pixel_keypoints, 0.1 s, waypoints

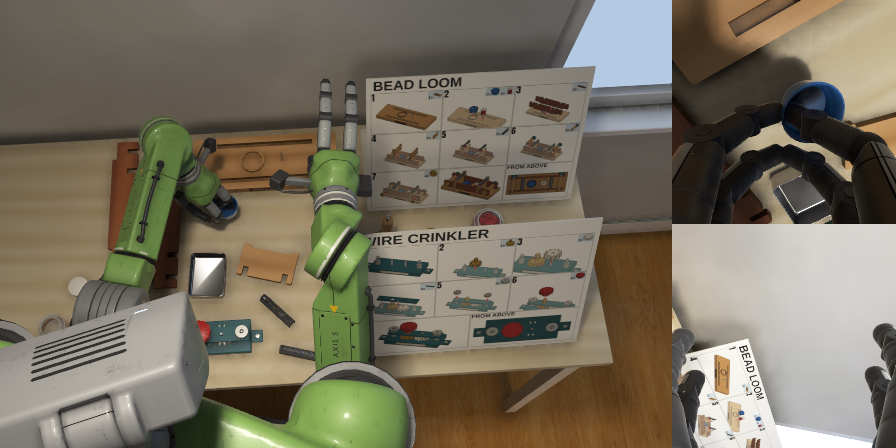R -8 -145 1169, -5 -74 67, 15 -67 -73, 126, tips 18 -74 147, 18 74 147, -18 74 147, -18 -74 147. L -245 -28 1533, 17 44 88, 89 31 -33, 0, tips 18 6 146, 18 -7 146, -18 -6 146, -18 5 146. Base. Camera 1469, 0 -37 -93

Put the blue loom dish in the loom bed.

R497439500487407500501298500t500500500i500500500m500500500r500500500 L359419492383465493375461493t500488494i500518491m500517491r500483491 B500501500
